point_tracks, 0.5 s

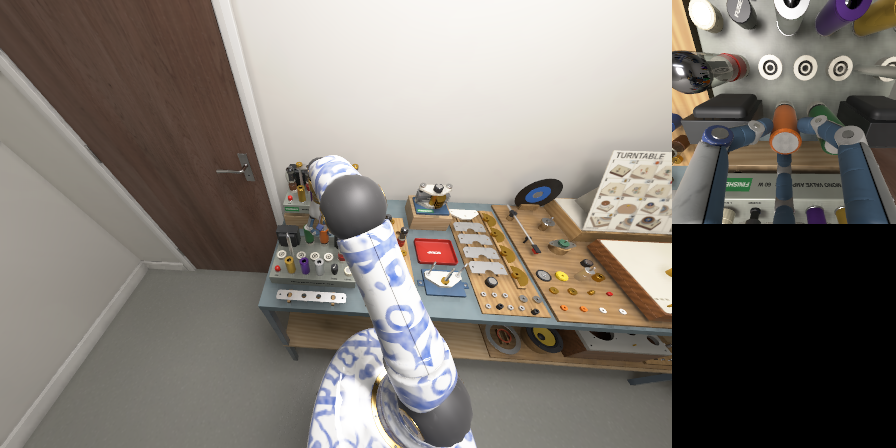R -43 21 807, 0 67 74, -84 -40 36, 33, tips 0 -22 146, 21 14 146, -22 13 146. Base. Head 3 48. Camera 1613, 0 -67 -74
0: (321.6, 204.5, 0.717)
1: (329.2, 231.8, 0.797)
2: (317.2, 225.8, 0.816)
3: (0.000, -0.022, 0.146)
4: (0.021, 0.014, 0.146)
5: (-0.022, 0.013, 0.146)
base: (0.000, 0.000, 0.000)
head: (0.055, 0.837)

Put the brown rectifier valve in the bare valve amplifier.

0: (321.3, 202.1, 0.710)
1: (329.3, 230.1, 0.789)
2: (316.7, 223.8, 0.809)
3: (0.000, -0.024, 0.145)
4: (0.022, 0.014, 0.145)
5: (-0.023, 0.013, 0.145)
